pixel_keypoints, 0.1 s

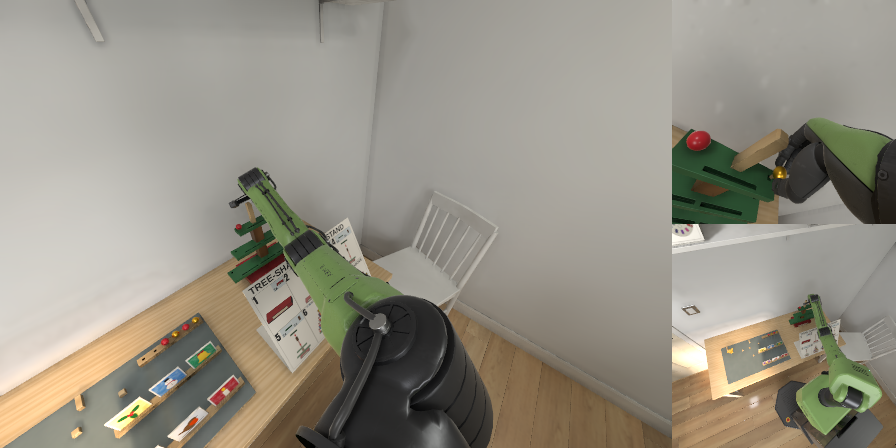R -269 -57 846, 16 60 78, -53 -62 59, 14, tips 15 31 124, 23 61 125, 6 59 126, -11 43 56. Base. Head -60 39. Camera 757, 0 -78 -63

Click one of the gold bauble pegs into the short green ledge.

R413445490429479504427474493t501507498i499495498m500498499r500500500 B500500500 E500500
